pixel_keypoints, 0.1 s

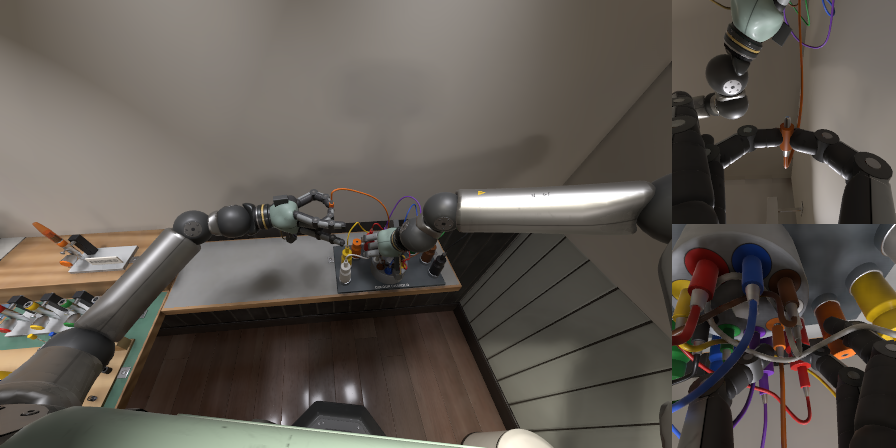R 140 72 716, -15 21 97, -99 3 -16, 15, tips 0 -19 144, 23 44 147, 0 15 146, -23 46 147. L -5 -39 544, 99 -14 8, -16 -74 65, 4, tips 0 14 128, 23 -88 141, 0 -8 129, -23 -78 145. Base. Camera 1513, 0 -69 -72

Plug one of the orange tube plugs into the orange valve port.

R559525501548532500540533502t500504501i500500500m500497499r500500500 L447484500496471496498477505t500485491i500498499m500526476r500499500 B500500500
